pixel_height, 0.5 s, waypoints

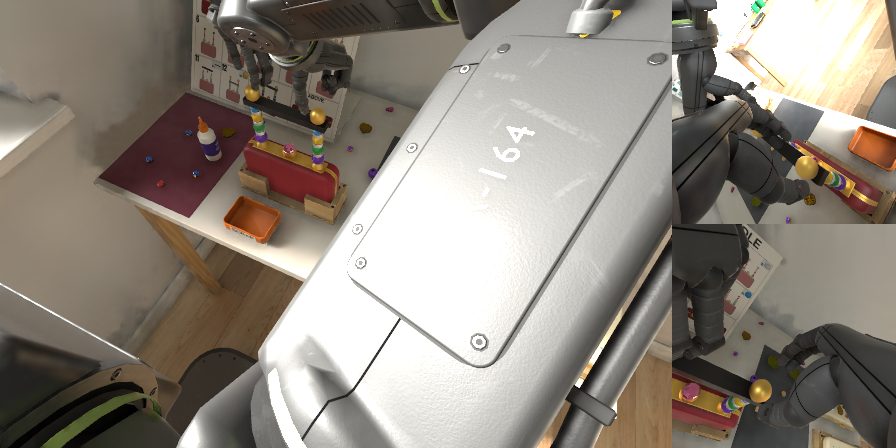R -13 352 422, 0 100 0, 60 0 80, 44, tips 13 11 105, 20 68 105, 5 68 105, -8 34 56, -18 33 50. L -123 353 473, 0 100 -1, -66 1 75, 45, tips 12 -11 105, 20 -68 105, 5 -68 105, -8 -34 56, -18 -33 50. Base. Camera 644, 4 87 50, 100 -4 0

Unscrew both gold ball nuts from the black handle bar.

R317101282500500500489t500508500i500493500m500493500r500500500l500500500 L248077282500500500490t500493500i500507500m500506500r500500501l500500500 B500500500
